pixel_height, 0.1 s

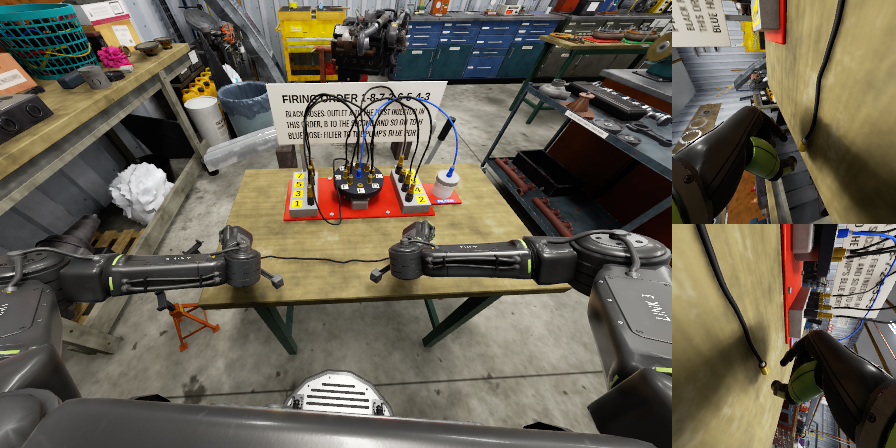R 264 530 370, 75 64 14, -16 -3 99, 15, tips 15 26 124, 15 67 125, 7 44 74, -10 41 66, -21 39 60. L -307 530 355, -75 64 13, -15 3 -99, 14, tips 15 -26 124, 15 -68 125, 7 -43 74, -10 -40 66, -21 -39 60. Base. Head 3 49. Camera 570, 0 76 65, 100 0 0

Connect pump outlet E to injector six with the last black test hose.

R427246037500500500501t501500500i500500500m500500500r500500500l500500500 L227250037500500500501t500500500i500500500m500500500r500500500l500500500 B500500500 E499500
